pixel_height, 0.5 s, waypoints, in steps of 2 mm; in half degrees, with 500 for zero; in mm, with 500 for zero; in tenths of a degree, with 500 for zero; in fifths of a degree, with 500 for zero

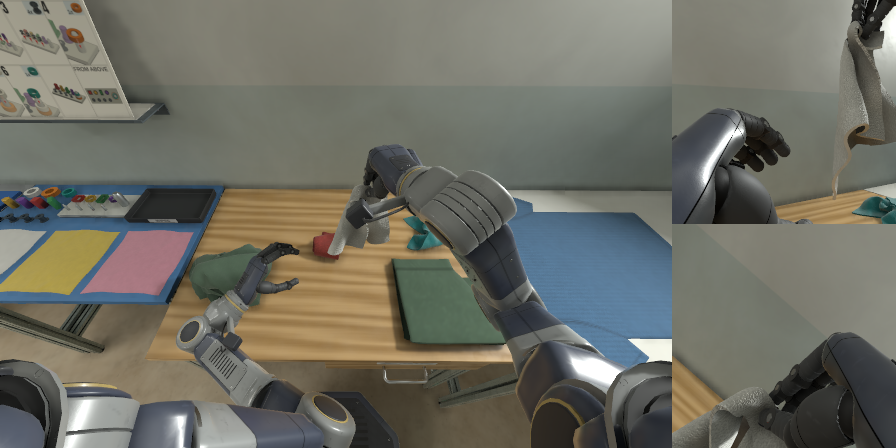R 70 304 366, -12 86 49, -22 -50 84, 0, tips 22 36 125, 21 55 127, 5 46 125, -13 46 122, -28 49 110. L -105 514 308, 80 39 46, 0 76 -65, 60, tips 15 -9 124, 21 -84 125, 4 -84 125, -13 -85 122, -28 -87 109. Base. Head 0 49. Camera 846, 0 75 66, 100 0 0

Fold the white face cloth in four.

R368181271t498536482i498473488m500492495l500500500 L294265159490491473499t500499500i500500500m500500500r500500500l500501501 B500500500 E500500
